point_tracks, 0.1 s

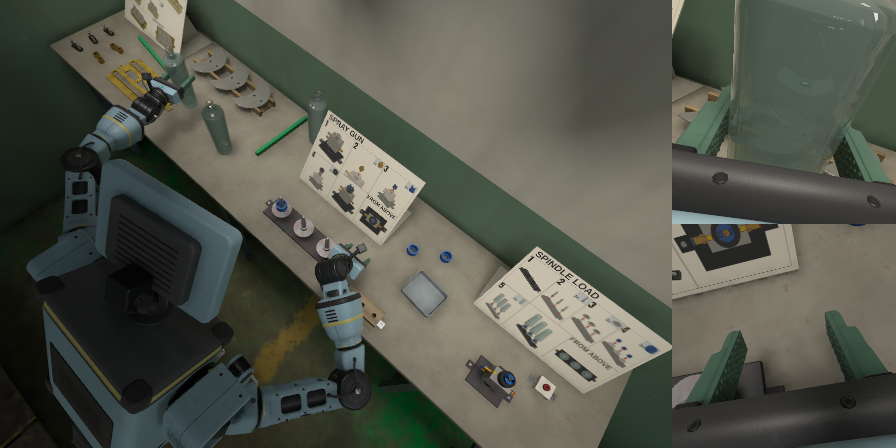R 75 101 1179, 43 -15 89, 74 63 -24, 66. L -581 -567 1337, 45 -79 43, 89 43 -14, 73. Base. Camera 1190, 7 -43 -90
0: (342.7, 262.3, 1.072)
1: (347.6, 244.9, 1.189)
2: (367.1, 261.7, 1.168)
10: (160.9, 93.5, 1.286)
11: (191.9, 78.1, 1.331)
12: (171.7, 69.1, 1.344)
base: (0.000, 0.000, 0.000)

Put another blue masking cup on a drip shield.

0: (342.7, 262.3, 1.071)
1: (347.6, 244.9, 1.189)
2: (367.1, 261.7, 1.167)
10: (160.8, 93.3, 1.285)
11: (190.7, 77.4, 1.330)
12: (172.6, 69.3, 1.342)
base: (0.001, 0.000, 0.000)
